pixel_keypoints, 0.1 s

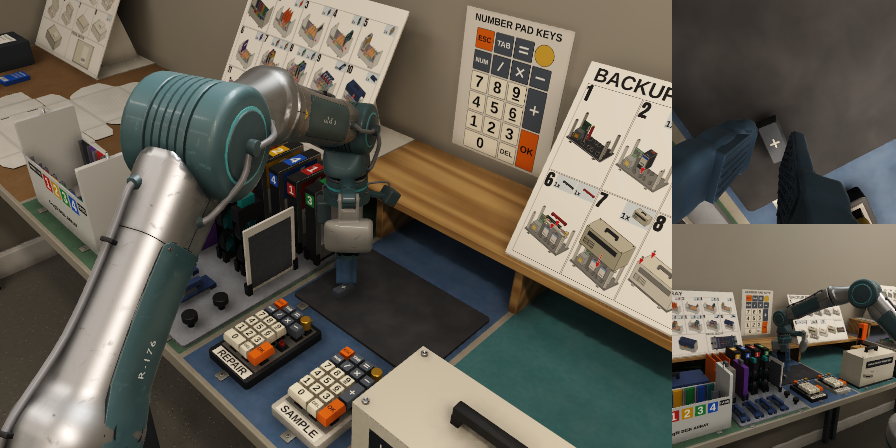R 17 81 1035, 0 89 45, 1 45 -89, 21. Base. Camera 699, 0 -82 -57

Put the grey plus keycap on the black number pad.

R506477496504567498514584501 B500500500
